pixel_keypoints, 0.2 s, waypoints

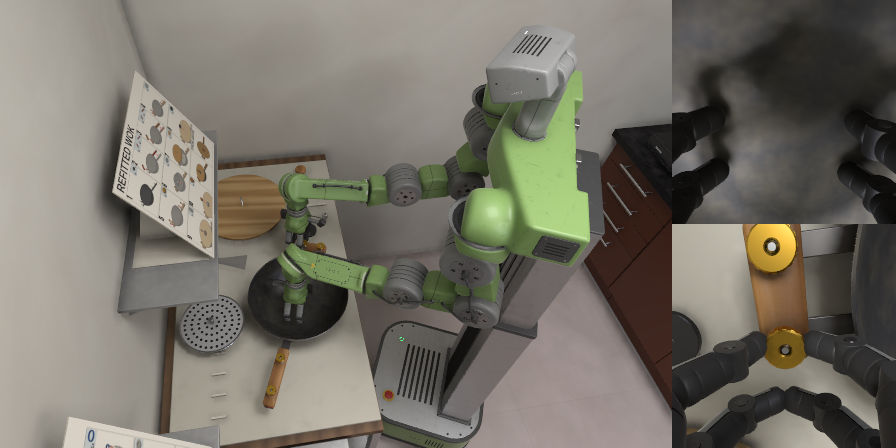R -119 54 1529, -2 63 78, -28 74 -61, 18, tips 19 -16 147, 18 18 147, -18 6 143, -18 -6 143. L -118 256 1456, -3 63 78, 16 -76 62, 70, tips 18 43 147, 18 -43 147, -18 -43 147, -18 43 146. Base. Camera 1327, 2 -63 -78

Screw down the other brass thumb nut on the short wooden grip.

R462485504466518499461524508t500515494i500478491m500491496r500509496 L461596507465609504460643509t500500500i500501501m500499501r500500501 B500500500
